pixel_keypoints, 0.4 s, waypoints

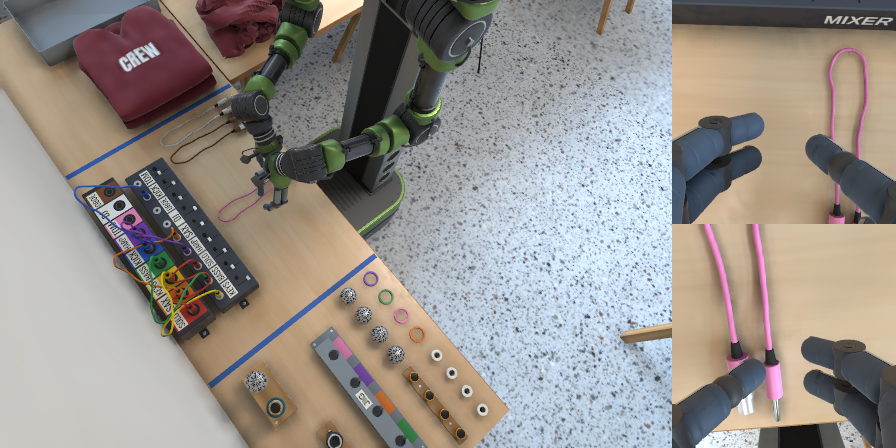R -199 -172 1342, -10 35 93, -63 -75 21, 22, tips 0 -20 145, 12 19 147, -12 19 147. L -190 -71 1210, -39 55 74, -59 -76 26, 26, tips 0 22 146, 12 -21 146, -12 -21 147. Base. Camera 2020, 9 -35 -93

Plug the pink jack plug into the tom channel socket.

R435380503444418503434400505t500500501i500500499m500500500 L442418500424449501434471499t500500500i500501500m500500500 B500501500
